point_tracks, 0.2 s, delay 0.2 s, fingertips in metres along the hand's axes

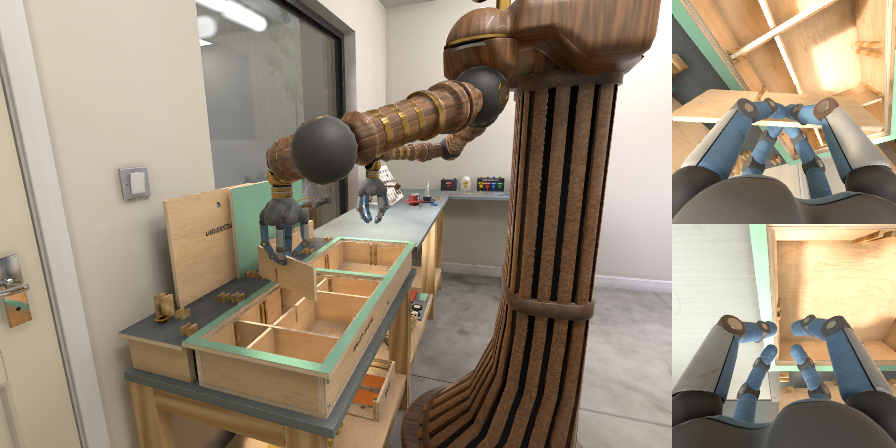R 163 -24 1614, 3 98 22, -92 11 -38, 35, tips 0 -28 178, 28 0 178, 0 28 179, -28 0 179. L -144 100 1048, 2 97 22, 100 -1 -4, 8, tips 0 14 176, 11 4 174, -2 -14 176, -13 -4 176. Base. Camera 452, -3 -98 -22
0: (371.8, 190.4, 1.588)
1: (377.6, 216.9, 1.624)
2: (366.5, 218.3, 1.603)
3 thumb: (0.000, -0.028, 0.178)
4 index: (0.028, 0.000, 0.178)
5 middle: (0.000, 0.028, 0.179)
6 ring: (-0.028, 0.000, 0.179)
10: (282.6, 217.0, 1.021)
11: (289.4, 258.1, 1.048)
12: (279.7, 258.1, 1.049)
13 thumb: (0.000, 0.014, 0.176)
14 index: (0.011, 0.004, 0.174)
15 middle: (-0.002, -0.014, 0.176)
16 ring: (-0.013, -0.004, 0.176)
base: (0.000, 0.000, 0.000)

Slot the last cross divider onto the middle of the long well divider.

0: (371.8, 190.4, 1.588)
1: (377.6, 216.9, 1.624)
2: (366.5, 218.2, 1.603)
5 middle: (0.000, 0.028, 0.178)
6 ring: (-0.028, -0.001, 0.179)
10: (302.9, 222.6, 0.985)
11: (308.3, 264.5, 1.015)
12: (301.4, 265.6, 1.007)
13 thumb: (-0.001, -0.013, 0.155)
14 index: (-0.020, -0.011, 0.148)
15 middle: (0.004, 0.024, 0.144)
16 ring: (0.025, 0.011, 0.143)
